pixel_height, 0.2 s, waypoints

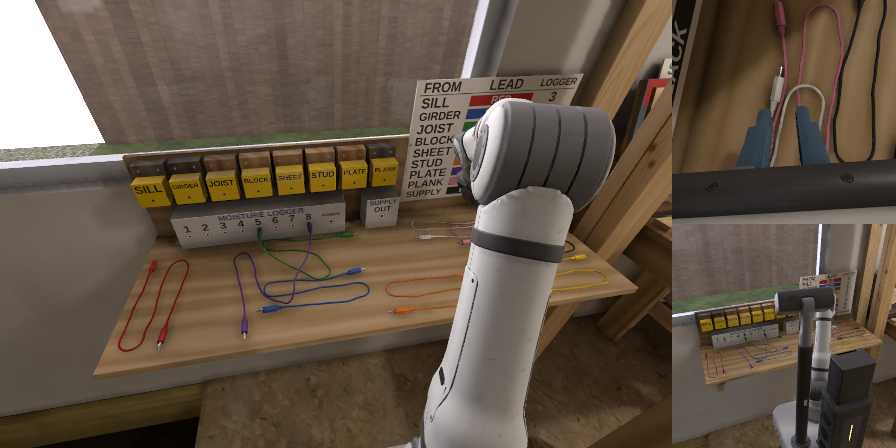R 391 449 643, 45 87 22, 43 0 -90, 20. Base. Head -9 38. Camera 514, 0 61 79, 100 0 0

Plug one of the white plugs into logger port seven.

R484208061501505500497 B500500500
